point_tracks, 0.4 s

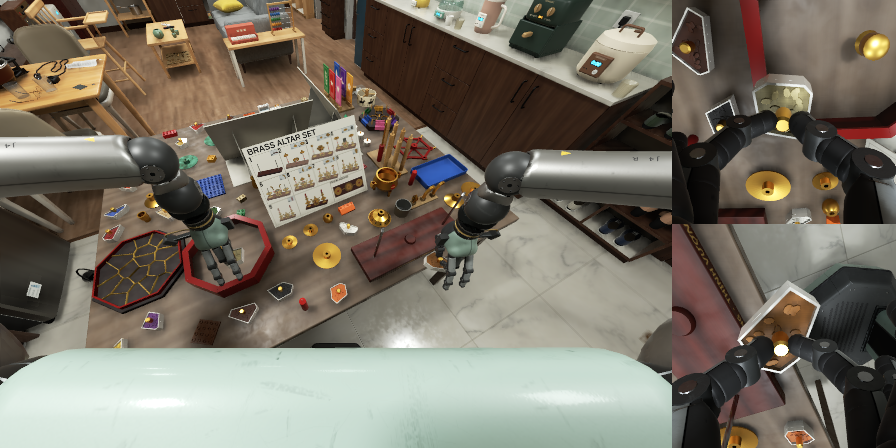R 303 99 639, 1 58 81, 16 80 -58, 8, tips 0 -16 144, 23 77 145, 0 10 147, -23 77 145. L -298 78 620, 1 58 81, -31 -77 55, 8, tips 0 13 145, 23 -81 144, 0 -13 146, -23 -81 144. Base. Head 0 56. Camera 725, 0 -56 -83
0: (459.9, 234.9, 0.541)
1: (439.2, 253.3, 0.647)
2: (443.5, 262.1, 0.630)
3: (0.000, -0.016, 0.144)
4: (0.023, 0.077, 0.145)
5: (0.000, 0.010, 0.147)
6: (-0.023, 0.077, 0.145)
10: (206.7, 226.6, 0.523)
11: (227.2, 247.0, 0.628)
12: (227.6, 255.4, 0.613)
13: (0.000, 0.013, 0.145)
14: (0.023, -0.081, 0.144)
15: (0.000, -0.013, 0.146)
16: (-0.023, -0.081, 0.144)
base: (0.000, 0.000, 0.000)
head: (-0.002, 0.972)

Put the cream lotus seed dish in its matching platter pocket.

0: (459.9, 234.8, 0.541)
1: (439.8, 254.5, 0.644)
2: (442.8, 260.7, 0.633)
3: (0.000, -0.006, 0.140)
5: (0.000, -0.006, 0.139)
10: (185.1, 226.2, 0.526)
11: (208.8, 247.9, 0.629)
12: (209.5, 253.7, 0.618)
13: (0.000, 0.001, 0.140)
14: (0.023, -0.082, 0.144)
15: (0.000, 0.006, 0.137)
16: (-0.023, -0.082, 0.144)
head: (0.001, 0.970)
